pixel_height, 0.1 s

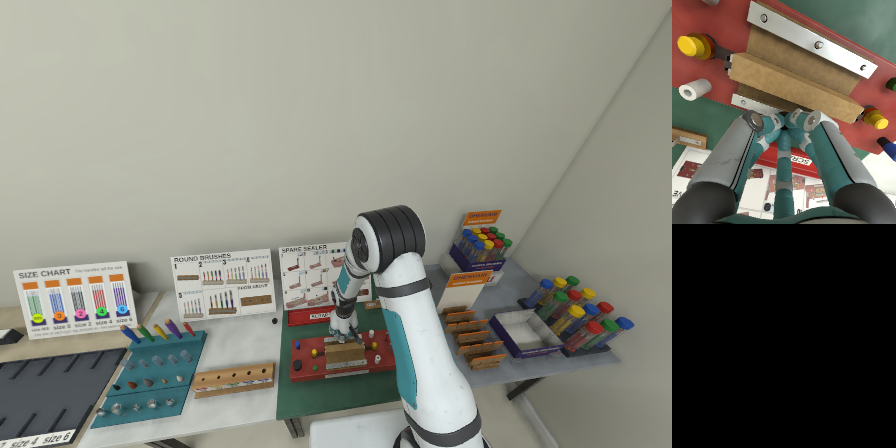R 29 863 448, 0 100 0, -90 0 43, 9, tips 0 -12 147, 12 -4 147, 8 10 147, -7 10 147, -12 -4 147. Base. Camera 956, 0 60 80, 100 0 0

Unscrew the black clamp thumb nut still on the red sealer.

R342333093500553501499t500500499i499500499m500500500r500500500l501500499 B500500500
